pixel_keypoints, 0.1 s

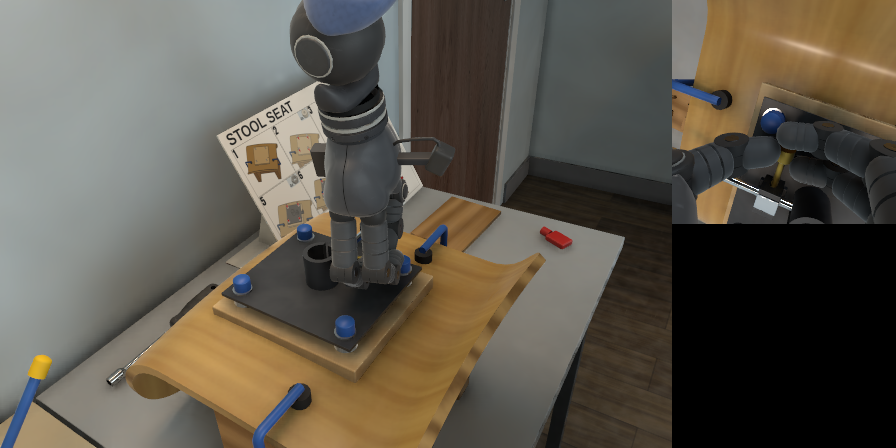R 53 41 637, 20 73 65, -32 68 -66, 2, tips 0 -14 159, 15 4 158, -15 16 161. Base. Camera 625, -7 -84 -54

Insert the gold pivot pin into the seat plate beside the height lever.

R528426501547545499543562503t500505497i500501500m500491496 B500500500
